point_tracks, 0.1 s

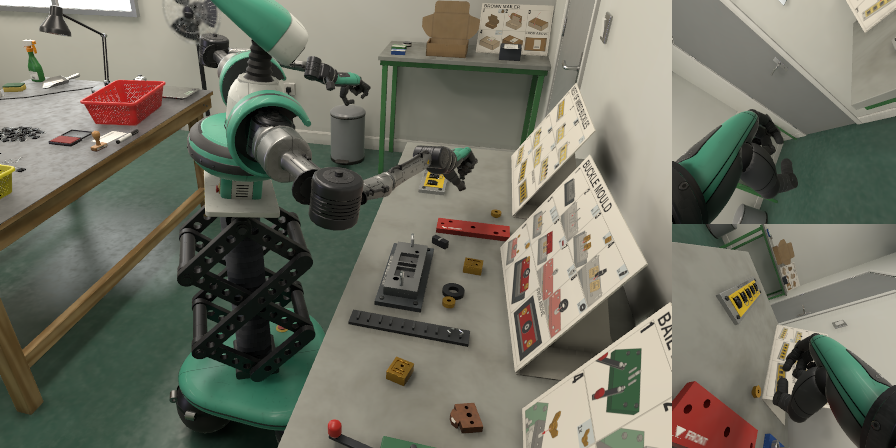R 337 -108 1386, 60 60 53, 16 -74 65, 3, tips 18 34 106, 18 60 108, 6 44 75, -10 40 67, -21 39 60. L 81 -444 1922, 31 61 73, -88 47 -1, 14, tips 17 -27 106, 17 -67 108, 6 -44 74, -10 -40 66, -21 -39 60. Base. Camera 731, -1 -86 -51
0: (441.5, 150.6, 1.322)
1: (464.3, 184.7, 1.378)
2: (464.3, 178.5, 1.393)
3: (0.018, 0.034, 0.106)
4: (0.018, 0.060, 0.108)
5: (0.006, 0.044, 0.075)
6: (-0.010, 0.040, 0.067)
7: (-0.021, 0.039, 0.060)
10: (347.4, 73.2, 1.835)
11: (353.2, 102.4, 1.922)
12: (361.4, 98.1, 1.923)
13: (0.017, -0.027, 0.106)
14: (0.017, -0.067, 0.108)
15: (0.006, -0.044, 0.074)
16: (-0.010, -0.040, 0.066)
17: (-0.021, -0.039, 0.060)
base: (0.000, 0.000, 0.000)

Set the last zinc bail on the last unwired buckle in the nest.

0: (443.3, 160.9, 1.274)
1: (468.5, 196.9, 1.321)
2: (468.6, 190.8, 1.338)
3: (0.018, 0.033, 0.106)
7: (-0.020, 0.039, 0.059)
10: (347.4, 73.2, 1.835)
11: (353.1, 102.4, 1.922)
12: (361.3, 98.0, 1.923)
